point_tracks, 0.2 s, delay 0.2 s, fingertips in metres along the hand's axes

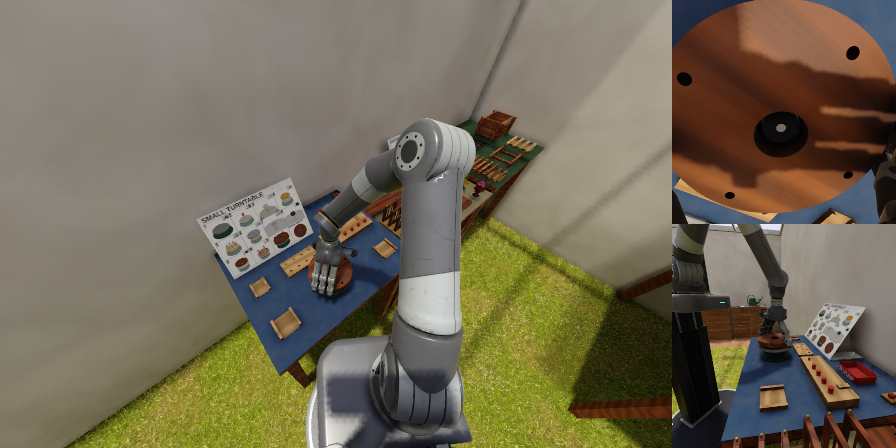R -25 187 905, -2 72 69, -29 66 -69, 152, tips 0 -105 168, 30 92 177, 0 96 174, -30 91 177. Base. Camera 1703, 0 -66 -75
0: (328.9, 250.4, 0.822)
1: (335.1, 253.2, 0.965)
2: (321.7, 287.5, 0.845)
3 thumb: (0.000, -0.105, 0.168)
4 index: (0.030, 0.092, 0.177)
5 middle: (0.000, 0.096, 0.174)
6 ring: (-0.030, 0.091, 0.177)
base: (0.000, 0.000, 0.000)

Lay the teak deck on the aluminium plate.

0: (328.9, 250.8, 0.823)
1: (334.9, 253.5, 0.966)
2: (321.6, 287.9, 0.847)
3 thumb: (0.000, -0.080, 0.179)
4 index: (0.030, 0.075, 0.183)
5 middle: (0.000, 0.080, 0.180)
6 ring: (-0.030, 0.073, 0.183)
